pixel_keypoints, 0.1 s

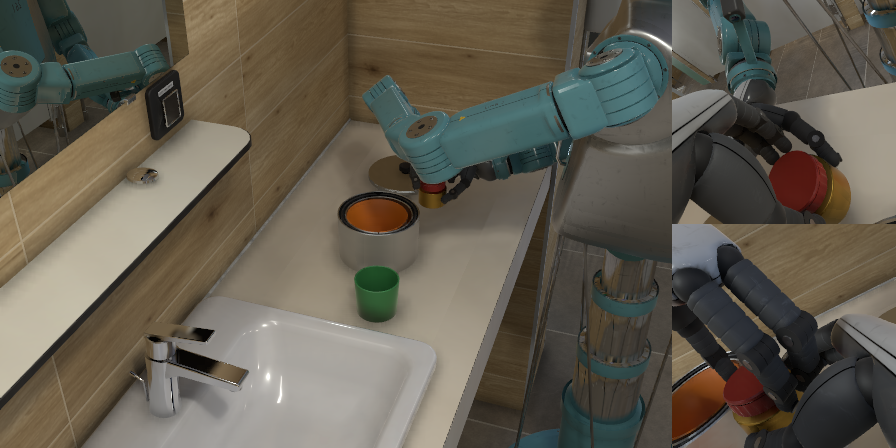R 204 -67 1845, -69 66 -29, -65 -40 64, 51, tips 16 14 124, 22 79 126, 4 80 125. L 200 -91 1824, 2 84 55, -93 21 -29, 60, tips 16 -9 124, 21 -85 125, 4 -84 126. Base. Camera 1960, -3 -83 -55

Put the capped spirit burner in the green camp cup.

R634395500607458503587443498t503533492i499478496m501488497 L598353500584442495607422506t500500500i500500500m500500500 B500500500
